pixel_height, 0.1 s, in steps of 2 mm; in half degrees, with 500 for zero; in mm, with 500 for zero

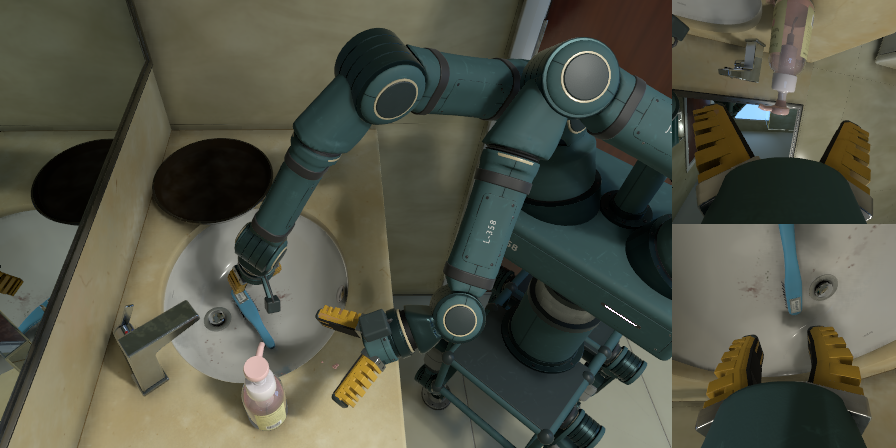R -161 852 574, -20 93 32, -84 0 -54, 49. L -12 694 325, -92 34 -19, 20 0 -98, 87. Camera 1658, 0 77 64, 100 0 0

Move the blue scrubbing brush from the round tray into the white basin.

R258265417500500500538 L326357482500500500499
